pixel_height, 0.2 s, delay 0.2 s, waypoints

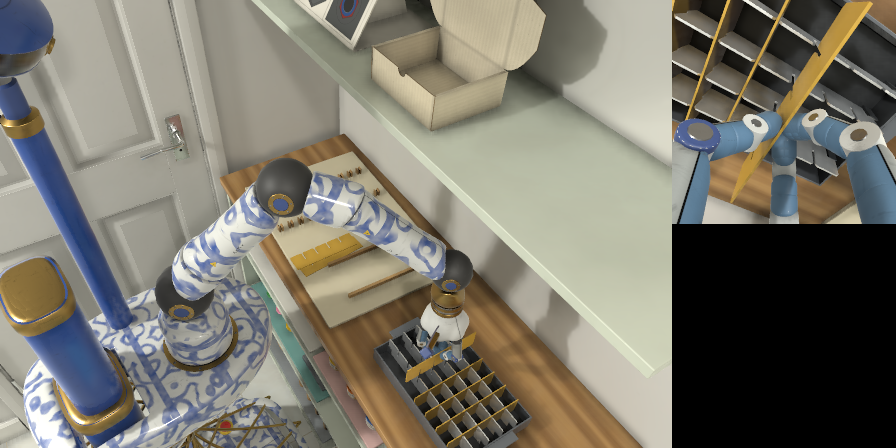R 201 1024 627, 4 100 -3, -50 4 86, 0, tips 0 -10 144, 6 3 143, -6 3 143. Base. Camera 1126, -1 72 70, 100 1 0

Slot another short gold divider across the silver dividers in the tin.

R440352097500500500500t500511494i488493492m513493492 B501501500
